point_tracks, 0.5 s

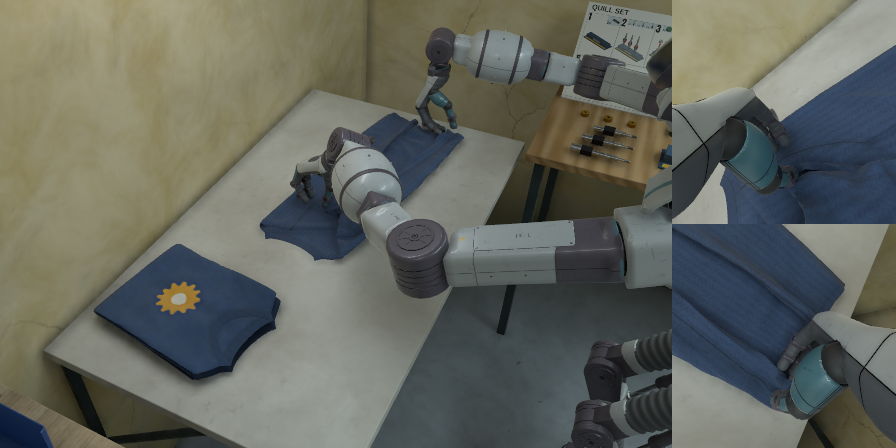R 335 -298 2075, 54 81 24, -64 20 74, 33, tips 21 31 153, 30 85 154, 6 85 155. L -51 -71 1821, 1 75 66, 82 38 -44, 33, tips 21 -31 153, 30 -85 155, 6 -84 155. Base. Camera 1989, -1 -75 -66
0: (424.6, 92.0, 2.045)
1: (451.0, 122.8, 2.055)
2: (437.8, 128.2, 2.094)
3: (0.021, 0.031, 0.153)
4: (0.030, 0.085, 0.154)
5: (0.006, 0.085, 0.155)
10: (314.7, 160.4, 1.742)
11: (323.8, 200.3, 1.809)
12: (308.0, 193.2, 1.833)
13: (0.021, -0.031, 0.153)
14: (0.030, -0.085, 0.155)
15: (0.006, -0.084, 0.155)
base: (0.000, 0.000, 0.000)

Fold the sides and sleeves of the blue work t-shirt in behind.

0: (424.2, 90.6, 2.044)
1: (450.7, 121.4, 2.053)
2: (437.5, 126.9, 2.092)
3: (0.022, 0.031, 0.153)
4: (0.030, 0.086, 0.154)
5: (0.006, 0.084, 0.154)
10: (312.5, 159.6, 1.746)
11: (321.6, 199.5, 1.813)
12: (305.8, 192.4, 1.836)
13: (0.021, -0.031, 0.154)
